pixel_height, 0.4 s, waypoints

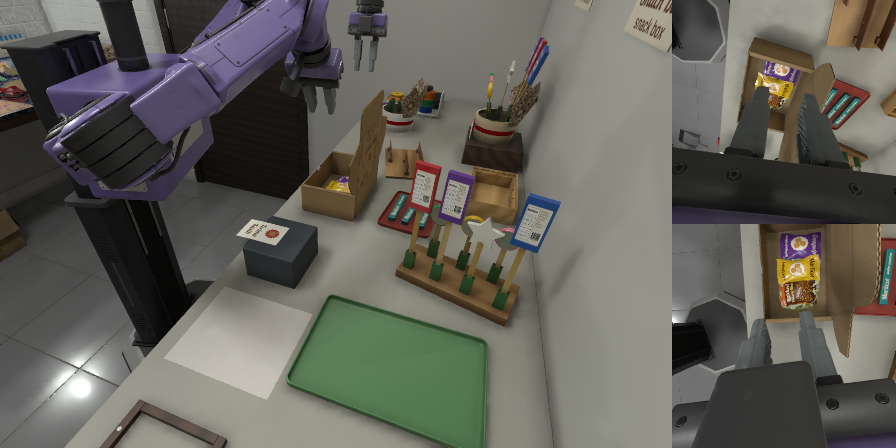R -24 239 736, 12 86 49, 97 0 -24, 29. L 80 225 1015, -5 98 -19, 97 0 -24, 28. Base. Camera 523, 1 60 80, 100 -2 0

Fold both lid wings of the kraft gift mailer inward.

R321104285500500500500 L363065299500500499500 B478501429
